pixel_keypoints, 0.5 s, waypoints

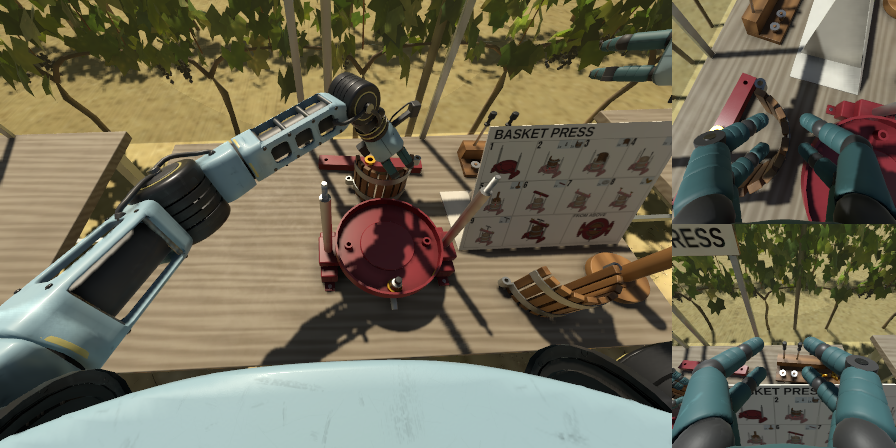R 443 -254 391, -4 -51 86, 100 -4 3, 40, tips 19 -28 131, 19 28 131, -19 28 131, -19 -28 131. L 145 -146 597, 53 28 80, 32 81 -49, 32, tips 19 24 131, 19 -24 130, -19 -24 131, -19 24 131. Base. Camera 601, 0 -52 -86

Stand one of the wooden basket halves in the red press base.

R876245501767254501801253500t500500499i500500500m500500500r500500500 L537392579560437572553418563t500496500i500504500m500504500r500495500 B500500500
